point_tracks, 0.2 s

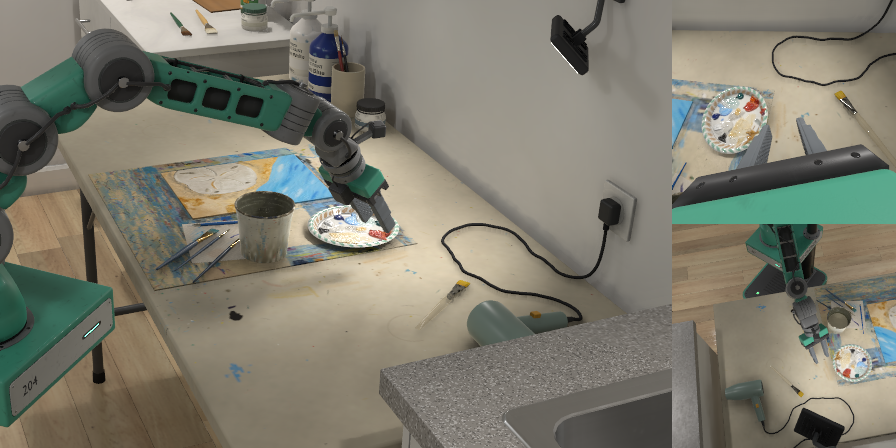R 73 -9 2000, 36 58 73, 71 34 -62, 44. Camera 994, 4 -89 -45
0: (352.1, 176.6, 1.913)
1: (362.7, 212.0, 2.020)
2: (388.7, 223.8, 1.980)

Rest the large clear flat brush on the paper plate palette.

0: (372.6, 191.5, 1.870)
1: (379.6, 225.6, 1.979)
2: (408.3, 237.2, 1.943)
